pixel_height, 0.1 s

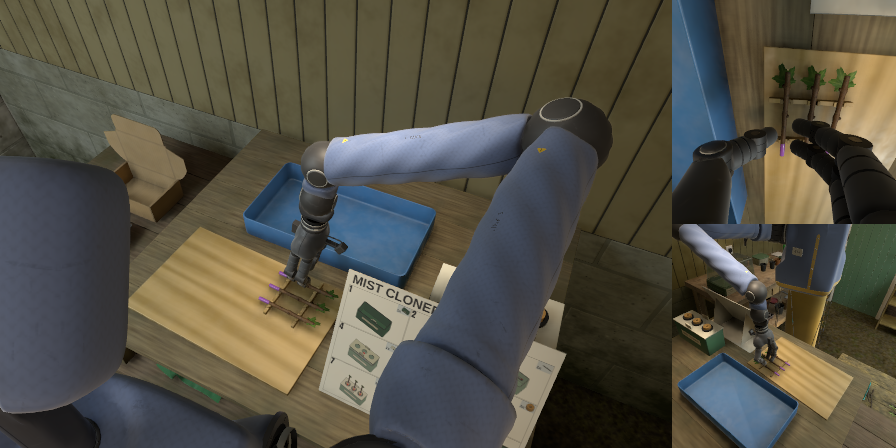R -83 984 755, -15 99 5, -48 -3 -87, 17, tips 0 -20 176, 15 20 178, -15 19 178. Base. Camera 1068, -1 74 68, 100 1 0

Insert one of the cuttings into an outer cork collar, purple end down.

R305276057491499502493t500502499i500498499m500498499 B500500500
